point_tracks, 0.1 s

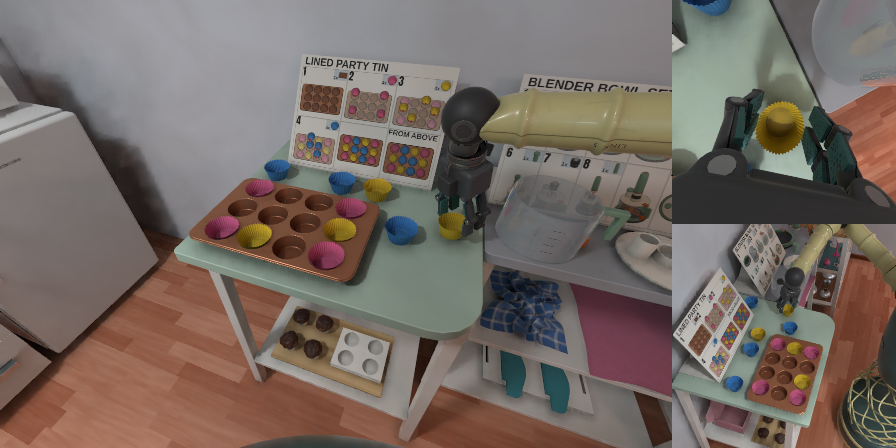R 265 -19 643, 23 65 72, 43 59 -68, 61. Head 9 41. Camera 1264, 0 -75 -66
0: (463.7, 170.4, 0.556)
1: (446.5, 203.8, 0.670)
2: (473.7, 225.7, 0.615)
head: (0.163, 0.720)

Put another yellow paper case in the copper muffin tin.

0: (464.4, 157.4, 0.539)
1: (446.8, 193.9, 0.653)
2: (474.5, 215.3, 0.599)
